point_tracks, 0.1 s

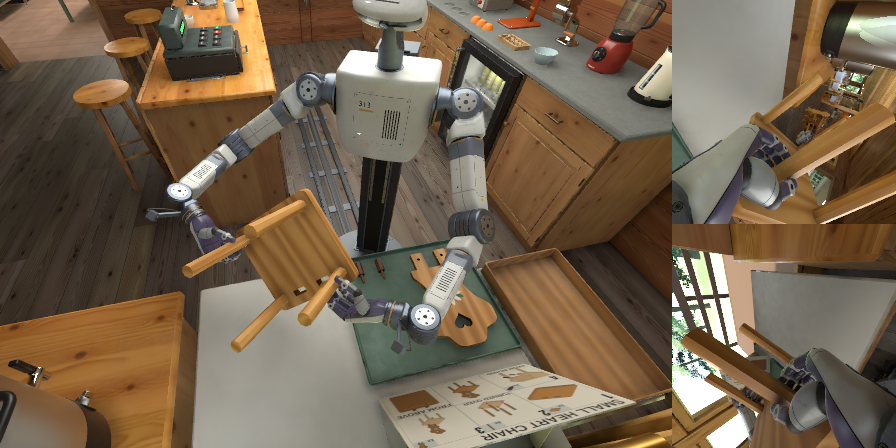R -276 62 833, 91 14 -38, -2 96 30, 24, tips 14 27 124, 21 66 126, 4 66 125, -12 66 122, -28 64 109. L -6 147 756, -67 -74 6, 62 -60 -50, 24, tips 15 -27 124, 22 -66 125, 4 -67 126, -13 -69 122, -28 -63 109. Base. Camera 916, -1 -65 -76
0: (196.3, 239.3, 0.879)
1: (229.7, 238.7, 0.827)
2: (231.0, 254.4, 0.840)
3: (0.014, 0.027, 0.124)
4: (0.021, 0.066, 0.126)
5: (0.004, 0.066, 0.125)
6: (-0.012, 0.066, 0.122)
7: (-0.028, 0.064, 0.109)
10: (366.4, 322.7, 0.749)
11: (338.4, 279.9, 0.745)
12: (326.9, 289.3, 0.767)
13: (0.015, -0.027, 0.124)
14: (0.022, -0.066, 0.125)
15: (0.004, -0.067, 0.126)
16: (-0.013, -0.069, 0.122)
17: (-0.028, -0.063, 0.109)
base: (0.000, 0.000, 0.000)

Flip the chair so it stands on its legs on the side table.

0: (198.6, 237.9, 0.882)
1: (230.3, 241.9, 0.826)
2: (232.5, 251.3, 0.840)
3: (0.019, 0.055, 0.114)
4: (0.021, 0.050, 0.120)
5: (0.004, 0.058, 0.122)
6: (-0.012, 0.059, 0.120)
7: (-0.027, 0.061, 0.109)
10: (368.5, 321.4, 0.758)
11: (336.7, 283.8, 0.745)
12: (329.9, 288.6, 0.764)
13: (0.020, -0.058, 0.112)
14: (0.021, -0.047, 0.119)
15: (0.005, -0.055, 0.121)
16: (-0.012, -0.063, 0.120)
17: (-0.028, -0.061, 0.109)
